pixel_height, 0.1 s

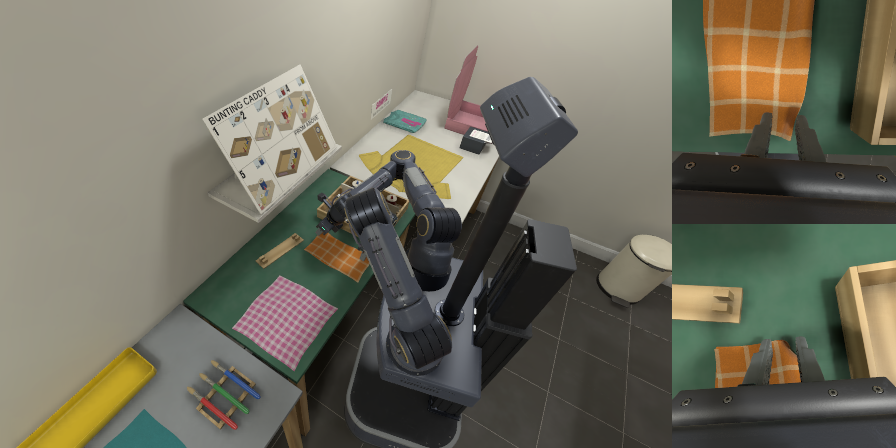R -33 1025 948, -40 87 29, 59 0 81, 26. L 135 1025 826, -17 98 12, 59 0 81, 26. Base. Camera 1065, 2 72 69, 100 -2 0

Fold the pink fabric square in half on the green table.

R323225046500500500500 L367250045500500500500 B500500500
